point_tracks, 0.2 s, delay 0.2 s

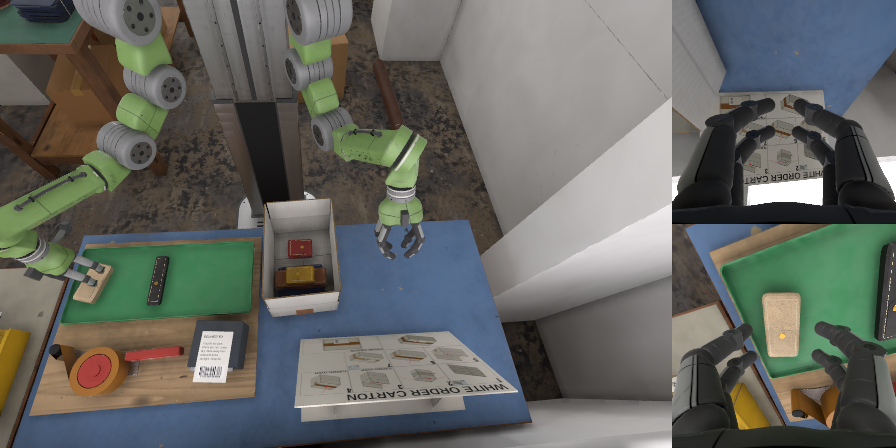R -679 132 824, -6 47 88, 98 18 -4, 69, tips 18 -42 147, 18 42 147, -18 42 146, -18 -42 146. L 151 60 750, 8 80 59, 99 -10 0, 20, tips 18 18 147, 18 -18 146, -18 -18 146, -18 18 146. Base. Camera 1713, 5 -47 -88
0: (44.6, 255.7, 0.718)
1: (63.5, 269.6, 0.826)
2: (95.3, 275.9, 0.822)
3: (0.018, -0.042, 0.147)
4: (0.018, 0.042, 0.147)
5: (-0.018, 0.042, 0.146)
6: (-0.018, -0.042, 0.146)
10: (399.2, 206.4, 0.679)
11: (405.5, 247.1, 0.750)
12: (389.1, 248.7, 0.750)
13: (0.018, 0.018, 0.147)
14: (0.018, -0.018, 0.146)
15: (-0.018, -0.018, 0.146)
16: (-0.018, 0.018, 0.146)
base: (0.000, 0.000, 0.000)

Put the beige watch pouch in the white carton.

0: (57.7, 263.5, 0.757)
1: (74.0, 275.8, 0.864)
2: (104.7, 282.0, 0.861)
3: (0.018, -0.043, 0.146)
4: (0.018, 0.043, 0.147)
5: (-0.018, 0.043, 0.147)
10: (399.2, 206.2, 0.680)
11: (405.4, 247.0, 0.750)
12: (388.9, 248.6, 0.750)
13: (0.018, 0.018, 0.146)
16: (-0.018, 0.018, 0.147)
